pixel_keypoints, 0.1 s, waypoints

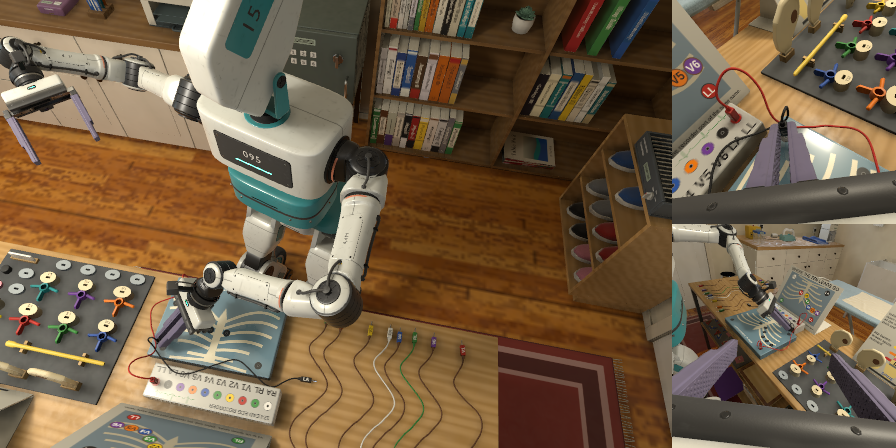R -647 -184 1038, 49 87 -2, -83 46 -31, 128. L -427 284 1073, -65 66 37, -50 -74 45, 11. Base. Camera 1145, 2 -53 -84

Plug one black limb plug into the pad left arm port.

R207319500 L352629504327667503329677508 B500500500
